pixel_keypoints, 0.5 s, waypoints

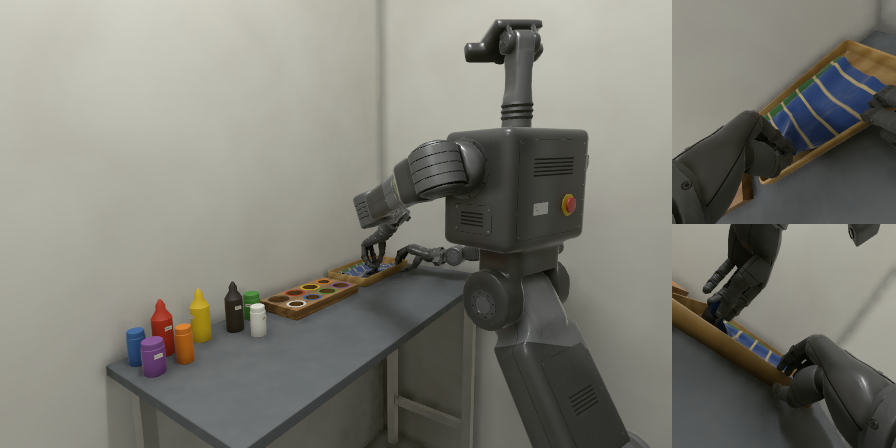R 253 163 1596, -57 65 51, -60 -75 29, 20, tips 15 30 125, 21 64 126, 4 64 125, -13 65 122, -28 67 109. L 146 149 1503, 5 99 13, 78 4 -62, 0, tips 14 -40 124, 22 -51 126, 4 -49 124, -12 -50 121, -27 -49 109. Base. Camera 448, -3 -99 -16

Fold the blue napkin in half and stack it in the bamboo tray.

R585527498569564497560549499t500498500i500500500m500501500r500501500l500500500 L535504499538552501533551502t502484494i498512495m500503499r499500501l500499500 B500500500
